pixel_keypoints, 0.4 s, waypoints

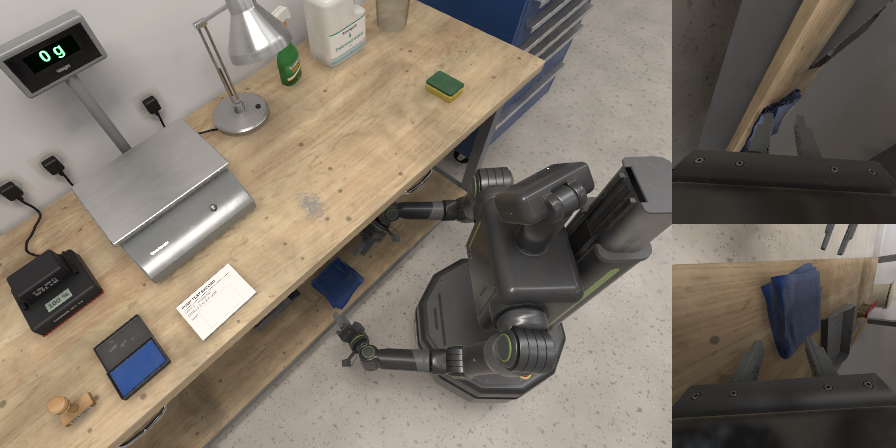R 94 112 1583, -53 78 33, -54 -1 -84, 52. L 13 345 1492, -48 -48 73, -64 -38 -67, 26. Camera 1743, -8 -51 -85

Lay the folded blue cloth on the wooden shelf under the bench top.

R540506500527540500518542500 L521669512500633505505639507
